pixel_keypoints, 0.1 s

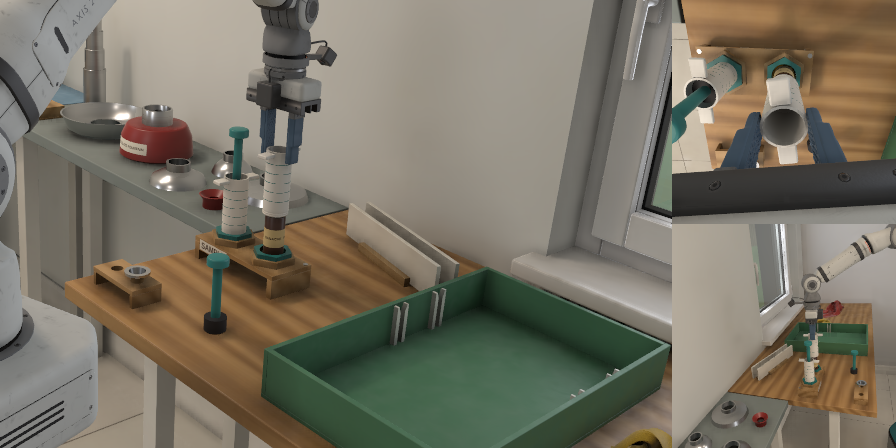R -87 -111 1433, -9 93 35, 78 28 -56, 40. Camera 639, 9 -93 -36

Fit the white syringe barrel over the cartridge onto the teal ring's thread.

R448284502431392500455403504
